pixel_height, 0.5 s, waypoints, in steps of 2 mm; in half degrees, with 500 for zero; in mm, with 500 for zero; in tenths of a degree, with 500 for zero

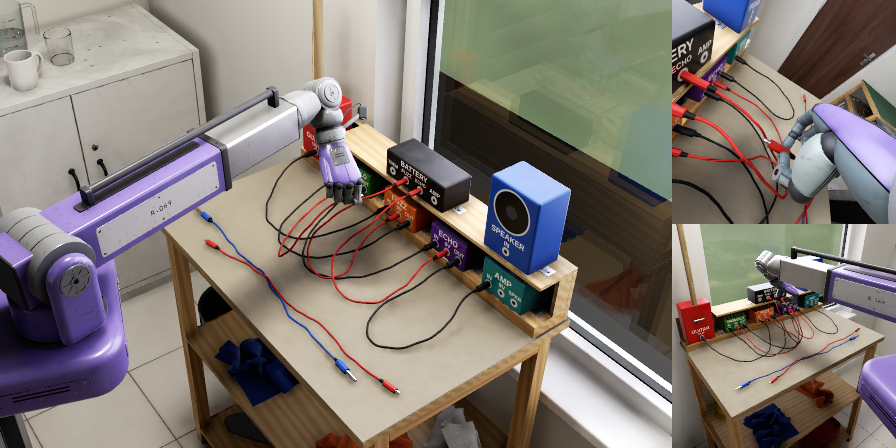R 22 1055 1458, 0 100 7, 36 7 -93, 0, tips 17 38 104, 19 56 103, 7 33 70, -8 29 64, -17 31 57. Base. Camera 2053, 0 61 80, 100 0 0

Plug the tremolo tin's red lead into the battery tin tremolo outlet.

R355186497501472501500t506525480i505479482m500500500r500500499l501500501 B500500500
